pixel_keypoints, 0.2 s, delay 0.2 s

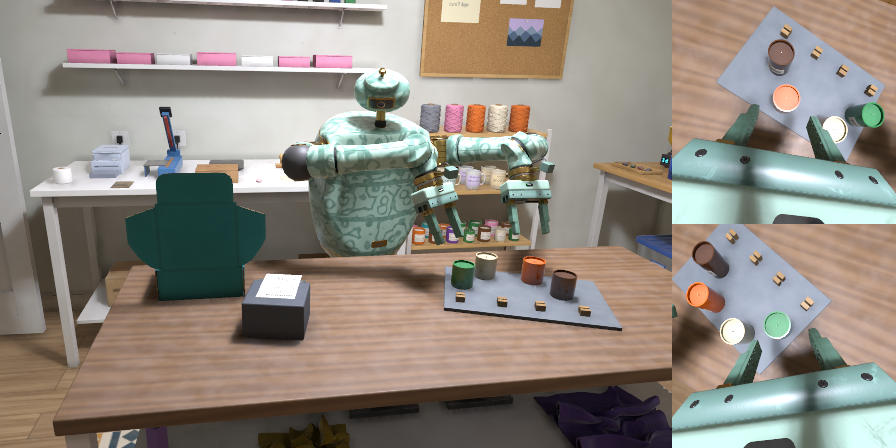R 266 28 1221, 34 94 -7, -72 21 -66, 67. L 479 13 1279, 6 97 -23, -99 2 -16, 67. Base. Camera 528, 2 -95 -31

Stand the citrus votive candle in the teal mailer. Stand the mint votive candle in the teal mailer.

R607458491637522493616536490 L691453476681525474714524473 B500500500
